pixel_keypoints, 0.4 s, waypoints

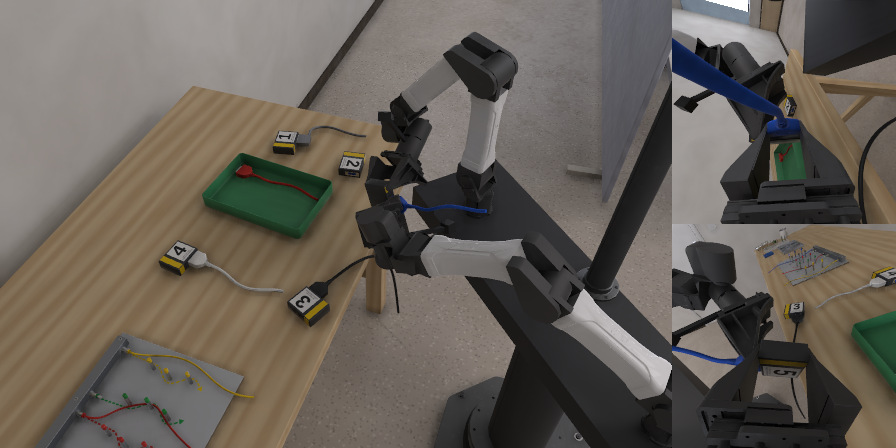R 97 -90 1344, -42 88 -22, -70 -17 69, 60. L 141 -41 1328, -3 -50 87, 28 83 49, 39. Camera 1096, -4 -68 -73

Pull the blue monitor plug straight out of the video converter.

R552356510535427528511407512 L582496480593463471588435473
